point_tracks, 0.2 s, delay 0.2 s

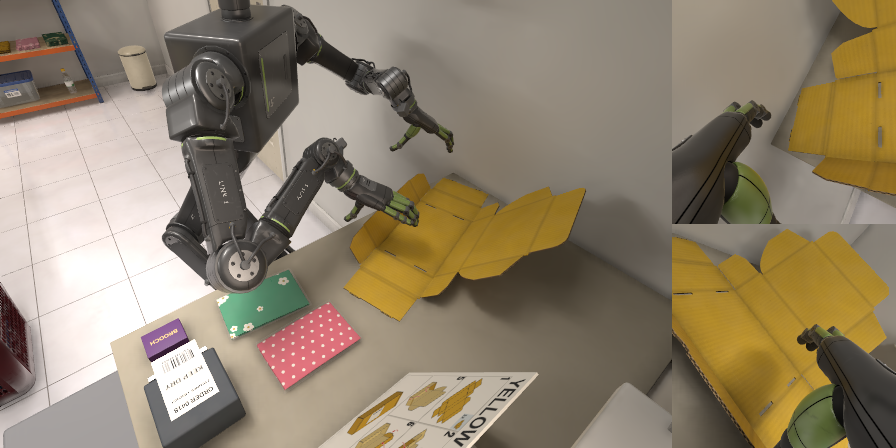R 107 -6 863, 18 76 63, 96 0 -27, 96, tips 16 -33 111, 21 130 106, 4 133 108, -13 131 104, -31 123 86. L 248 -208 1042, -1 75 66, -100 -1 -1, 96, tips 15 36 106, 21 -130 107, 4 -130 108, -13 -131 105, -31 -125 83. Base. Camera 1460, 0 -74 -67
0: (373.7, 179.0, 0.788)
1: (355.6, 220.4, 0.879)
2: (403.2, 220.2, 0.848)
3: (0.016, -0.033, 0.111)
4: (0.021, 0.130, 0.106)
5: (0.004, 0.133, 0.108)
6: (-0.013, 0.131, 0.104)
7: (-0.031, 0.123, 0.086)
10: (427.0, 113.0, 0.963)
11: (399.8, 151.8, 1.042)
12: (439.3, 152.1, 1.043)
13: (0.015, 0.036, 0.106)
14: (0.021, -0.130, 0.107)
15: (0.004, -0.130, 0.108)
16: (-0.013, -0.131, 0.105)
17: (-0.031, -0.125, 0.083)
base: (0.000, 0.000, 0.000)

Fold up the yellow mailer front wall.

0: (371.3, 174.9, 0.809)
1: (355.0, 215.4, 0.902)
2: (400.7, 217.3, 0.861)
3: (0.015, -0.025, 0.116)
4: (0.021, 0.118, 0.116)
5: (0.004, 0.118, 0.118)
6: (-0.012, 0.118, 0.115)
7: (-0.028, 0.111, 0.097)
10: (427.0, 113.1, 0.962)
11: (399.8, 151.9, 1.041)
12: (439.3, 152.2, 1.042)
13: (0.015, 0.025, 0.116)
14: (0.021, -0.118, 0.117)
15: (0.004, -0.118, 0.118)
16: (-0.013, -0.118, 0.115)
17: (-0.028, -0.115, 0.094)
